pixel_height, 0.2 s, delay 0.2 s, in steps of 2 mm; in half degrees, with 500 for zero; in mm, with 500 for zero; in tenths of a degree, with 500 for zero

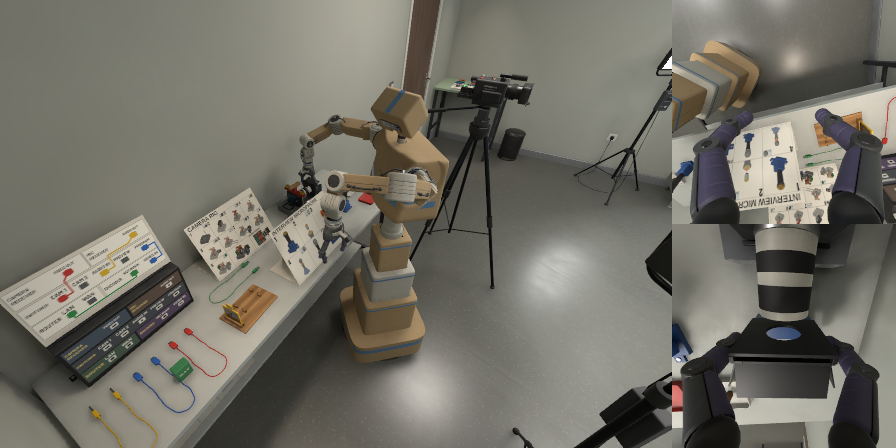R -172 1083 1727, 0 100 0, -77 0 63, 93, tips 0 -56 146, 0 54 147. L -10 836 856, 0 100 0, -71 0 -71, 73, tips 0 45 146, 0 -45 147. Base. Camera 2033, 0 63 78, 100 0 0

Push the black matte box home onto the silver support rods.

R307186476500500500485t500540495i500442484 L333253599500500500501t500500500i500500500
